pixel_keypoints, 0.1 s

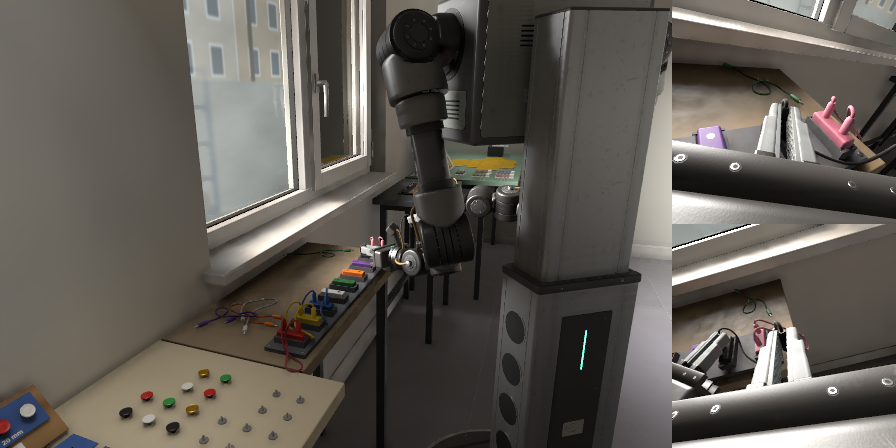R 234 -16 1418, -83 23 51, 45 -26 85, 8. L 92 75 1364, -60 -11 79, 79 -19 58, 8. Base. Camera 1235, -2 -96 -27

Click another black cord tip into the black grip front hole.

R611476501574492504576490499 L559545499536536503525540498 B500500500
